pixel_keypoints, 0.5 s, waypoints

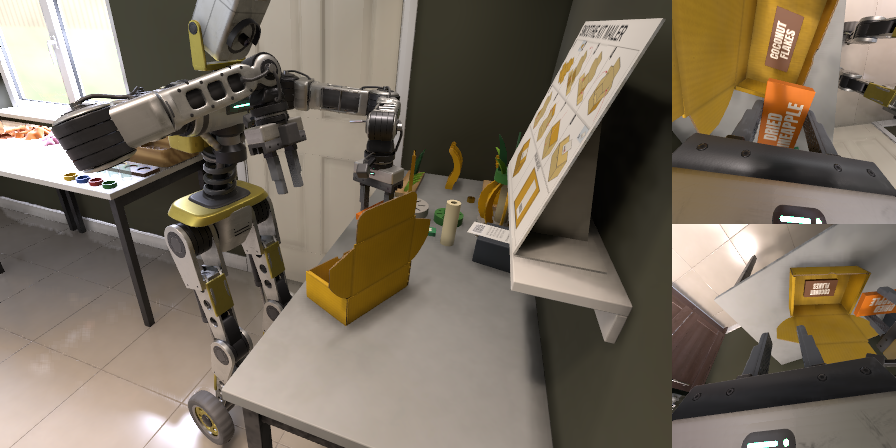R -91 -78 747, 22 93 31, 57 -38 73, 36. L 95 -28 921, -2 88 47, -74 -33 59, 55. Base. Camera 1407, 2 -88 -47

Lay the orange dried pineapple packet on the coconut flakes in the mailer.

R437348500 L518477448506538451527556449 B500500500
